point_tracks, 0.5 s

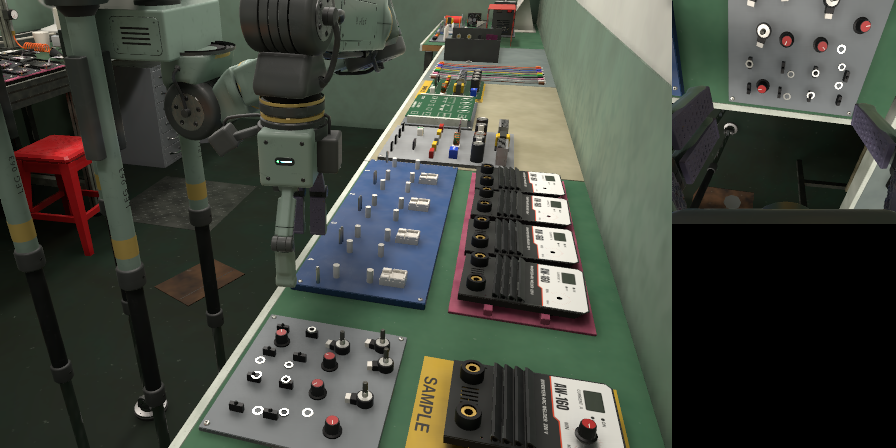R -42 30 613, 0 89 45, -14 45 -88, 104. Base. Camera 1264, 0 -89 -45
0: (292.9, 146.5, 0.559)
1: (307.3, 225.1, 0.668)
2: (284.5, 280.7, 0.558)
base: (0.000, 0.000, 0.000)

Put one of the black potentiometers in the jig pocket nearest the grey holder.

0: (346.5, 193.0, 0.603)
1: (344.7, 272.5, 0.685)
2: (347.1, 301.3, 0.629)
